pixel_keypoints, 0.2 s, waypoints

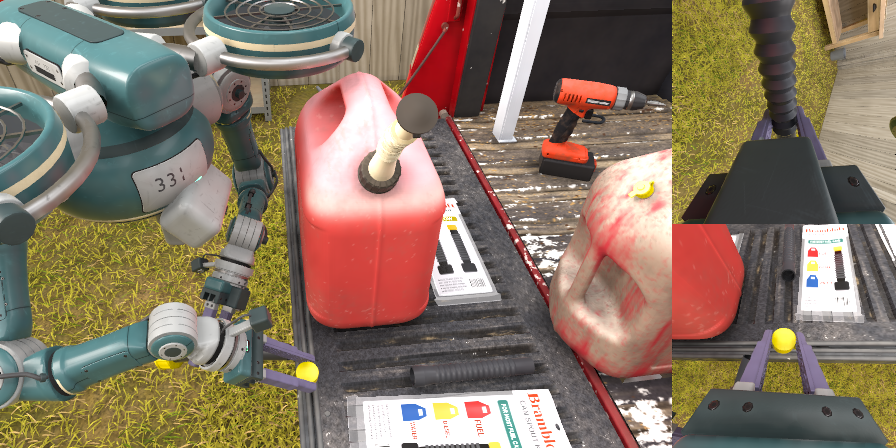R -45 227 774, 71 40 58, 8 77 -63, 33. L -228 233 869, -29 94 -17, -38 -27 -88, 31. Camera 1516, 0 -75 -66

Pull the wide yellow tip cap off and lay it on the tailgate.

R432692540494714514496732539 L394594493371696498377697469
